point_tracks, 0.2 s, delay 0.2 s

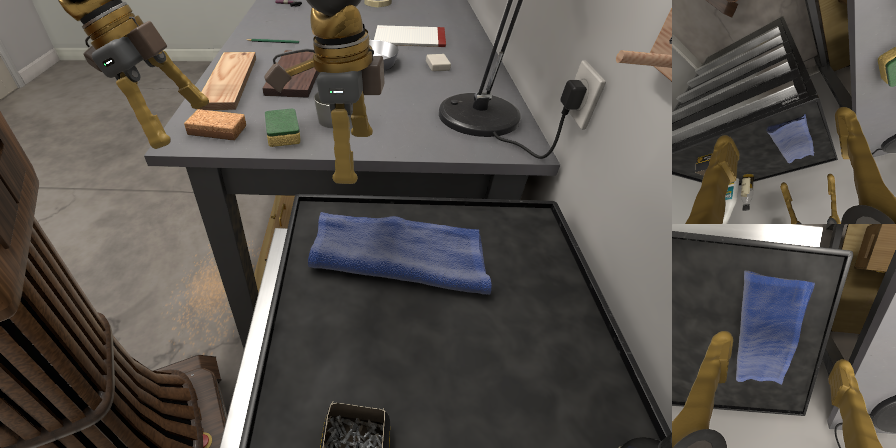R 24 -101 571, 13 74 66, 23 -67 71, 100. L -226 -153 605, 43 73 54, 23 -66 71, 100. Camera 1353, -2 -73 -68
0: (342.6, 61.5, 0.492)
1: (343.1, 174.8, 0.529)
2: (360.9, 126.8, 0.614)
10: (120.1, 36.9, 0.540)
11: (197.7, 98.3, 0.647)
12: (156.2, 138.7, 0.562)

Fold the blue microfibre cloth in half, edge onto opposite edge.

done
